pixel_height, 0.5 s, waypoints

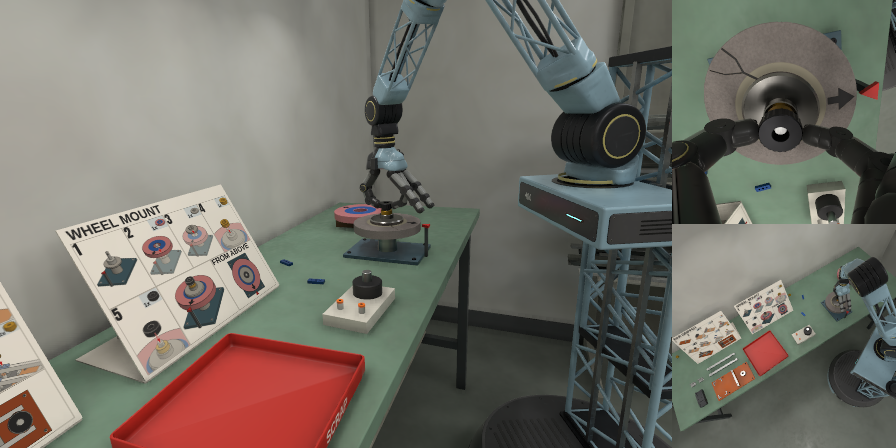R 135 293 1198, 1 100 -1, 78 -1 -63, 40, tips 0 -36 160, 30 124 158, 0 27 160, -30 124 158. Camera 439, -2 27 96, 100 6 0

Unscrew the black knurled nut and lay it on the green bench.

R386205147500404501481t500523488i500485511m500473487r500485512
